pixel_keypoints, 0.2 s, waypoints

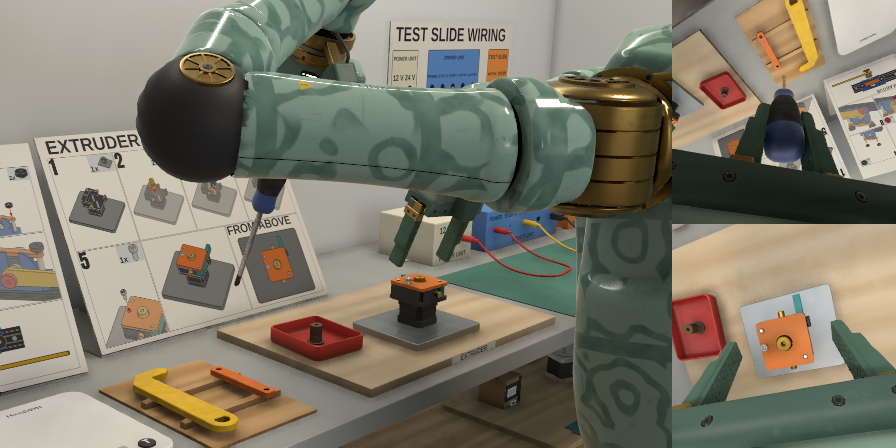R 119 41 1332, -33 86 39, 71 -4 70, 90. L -61 -68 1013, -31 83 45, -95 -24 -22, 29. Base. Camera 450, 4 -97 -22

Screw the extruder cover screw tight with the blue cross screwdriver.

R626421519563530507614541506 L482246510440395516458404507 B500500500
